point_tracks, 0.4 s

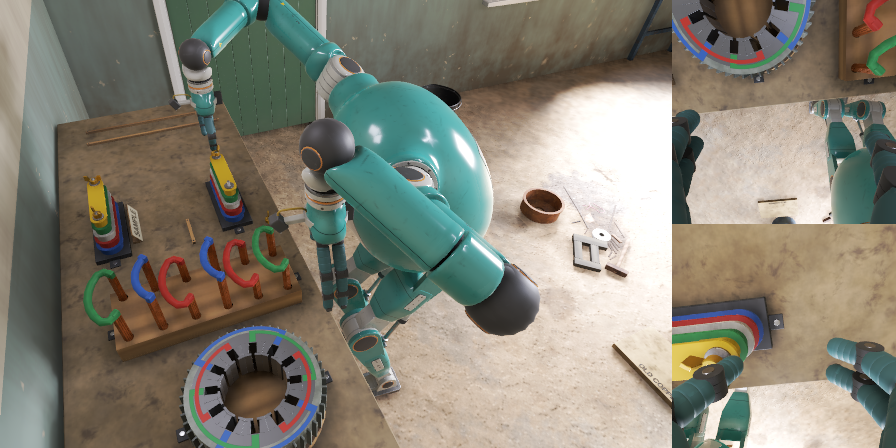R -339 -230 1238, -3 72 70, -35 -66 67, 65, tips 0 -41 142, 12 41 143, -12 41 143. L -19 68 753, -3 71 70, -25 -68 69, 126, tips 0 75 145, 12 -74 147, -12 -74 147. Base. Camera 846, 3 -71 -70
0: (202.2, 97.7, 1.154)
1: (212.5, 146.6, 1.210)
2: (207.4, 129.8, 1.266)
3: (0.000, -0.041, 0.142)
4: (0.012, 0.041, 0.143)
5: (-0.012, 0.041, 0.143)
10: (324.6, 210.6, 0.669)
11: (314.0, 233.0, 0.803)
12: (334.4, 299.5, 0.702)
13: (0.000, 0.075, 0.145)
14: (0.012, -0.074, 0.147)
15: (-0.012, -0.074, 0.147)
base: (0.000, 0.000, 0.000)

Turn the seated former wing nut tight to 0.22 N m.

0: (207.9, 99.8, 1.135)
1: (221.0, 148.8, 1.192)
2: (209.6, 132.7, 1.244)
3: (0.000, -0.042, 0.142)
10: (326.2, 210.3, 0.669)
11: (315.3, 232.8, 0.803)
12: (335.8, 299.2, 0.702)
